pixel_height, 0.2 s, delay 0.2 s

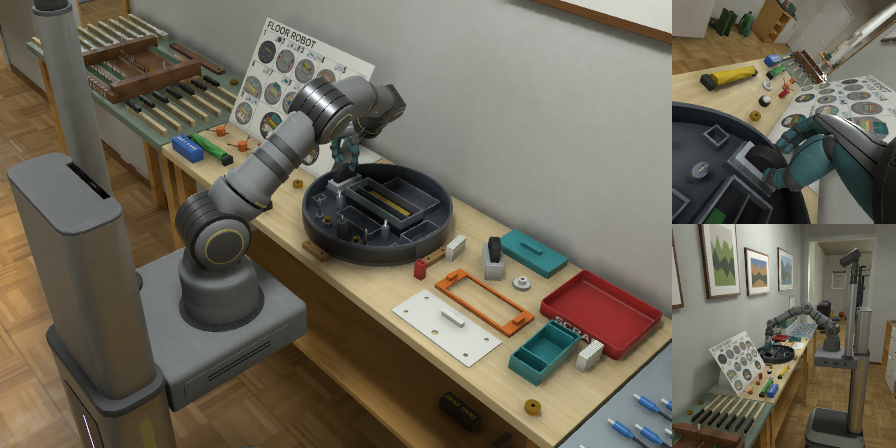R 26 825 1375, -2 100 2, -64 -2 77, 32, tips 13 16 104, 18 61 105, 4 61 105. Base. Camera 922, 0 59 81, 100 -1 0

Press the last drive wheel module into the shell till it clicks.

R373158139499557501501t500500500i499501500m500501500
